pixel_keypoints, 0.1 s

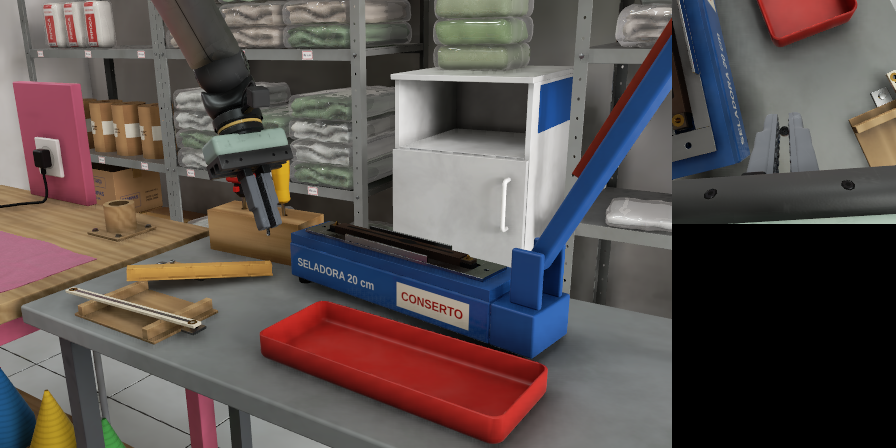R -93 -6 911, 30 95 -12, -81 19 -55, 8. Base. Camera 1169, -3 -96 -29

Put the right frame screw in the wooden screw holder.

R375380523405498521393501526 B500500500
